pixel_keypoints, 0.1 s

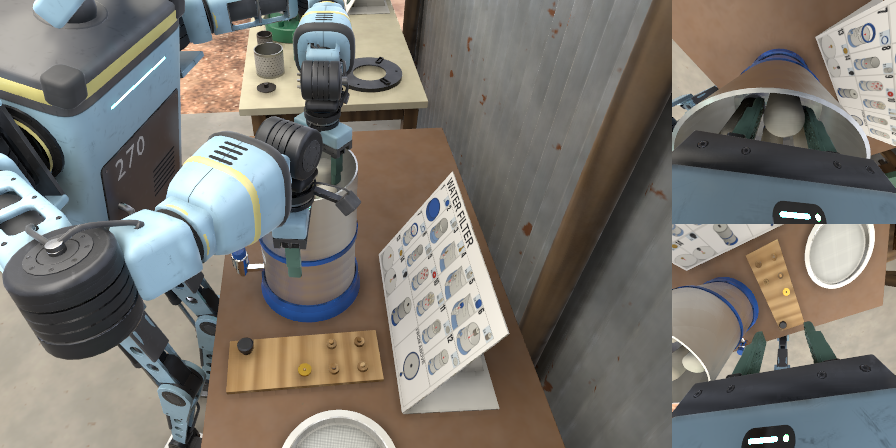R -62 49 814, 0 71 70, -6 70 -71, 54. L -25 -108 1059, 1 72 69, 76 45 -47, 54. Base. Camera 962, -1 -72 -69

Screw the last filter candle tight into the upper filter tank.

R456460500463520500458571500 L486347499505424511470418488 B500500500
